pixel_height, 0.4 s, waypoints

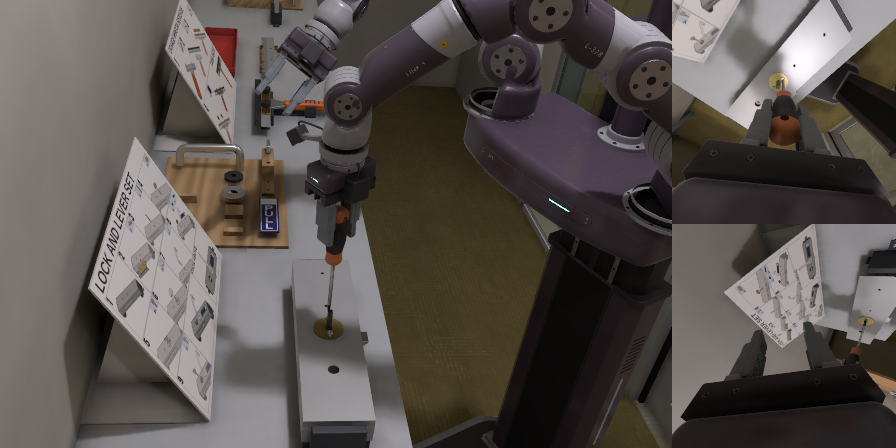R -63 540 1182, -53 66 -53, 82 55 -13, 52. L 53 619 894, 2 100 1, 78 -2 63, 33. Base. Camera 879, 5 56 83, 100 -8 0

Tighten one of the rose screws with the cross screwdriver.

R274098339 L335235251500500500490
